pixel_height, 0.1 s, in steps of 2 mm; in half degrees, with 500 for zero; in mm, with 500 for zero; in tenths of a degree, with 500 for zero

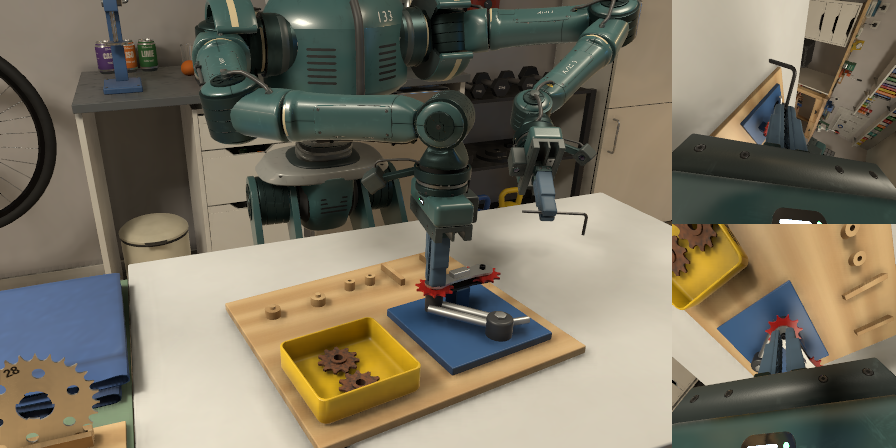R 128 386 697, 0 100 0, -16 0 99, 7. L 308 345 813, -8 49 -87, -4 -87 -49, 3. Base. Camera 1271, 0 41 91, 100 1 0

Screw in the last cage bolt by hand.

R435273443500535500493 L546209463500500500497 B500500500
